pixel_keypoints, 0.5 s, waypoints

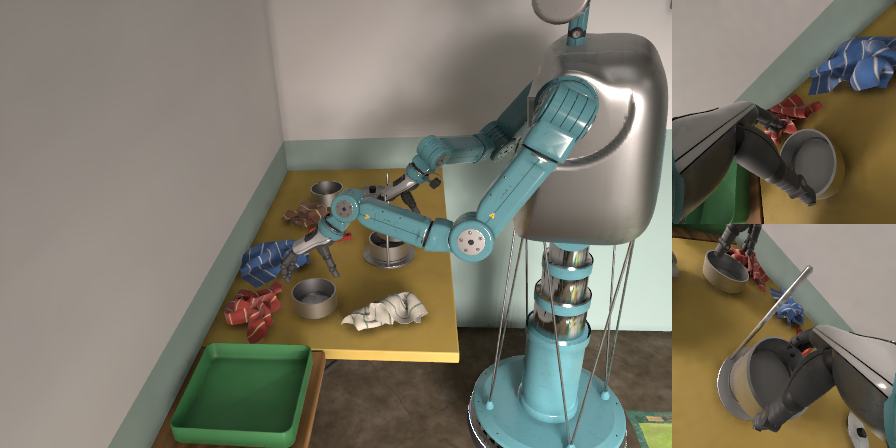R 167 -9 1550, 9 87 48, -99 2 14, 96, tips 14 -13 121, 22 109 121, 4 106 125. L -60 125 1370, 8 87 48, 100 -5 -7, 96, tips 15 12 123, 21 -106 124, 4 -106 125. Base. Camera 865, -8 -87 -48

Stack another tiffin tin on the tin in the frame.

R549436502571494503532495502t500516503i499488503m501486501 L470511500
